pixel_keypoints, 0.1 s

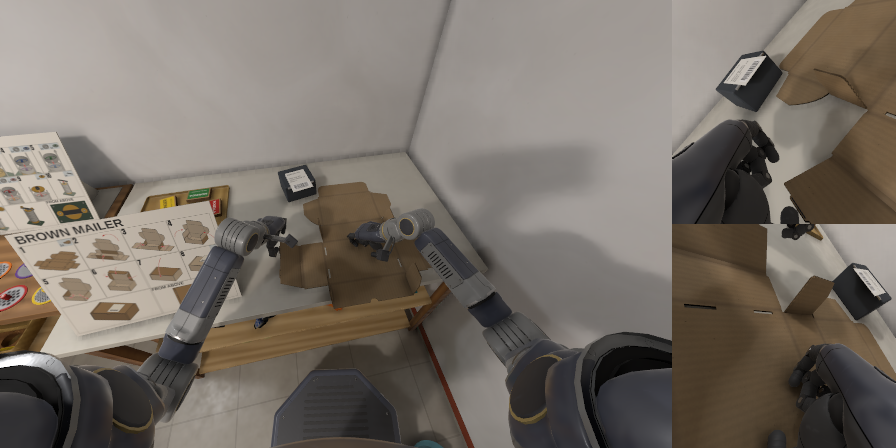R 93 89 735, 1 63 77, -81 -45 38, 31, tips 15 15 107, 16 78 107, 6 43 75, -10 40 66, -22 39 59. L -173 58 702, 0 58 81, -15 80 -58, 31, tips 14 -15 107, 16 -78 107, 6 -44 74, -10 -40 66, -21 -39 59. Base. Camera 622, 0 -64 -77

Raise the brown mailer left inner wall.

R531508511535549507520535512t499499500i500501500m500500499r500500500l500499500 L431499519439540520443524512t507500499i499500500m500500500r500500500l500500501 B500500500
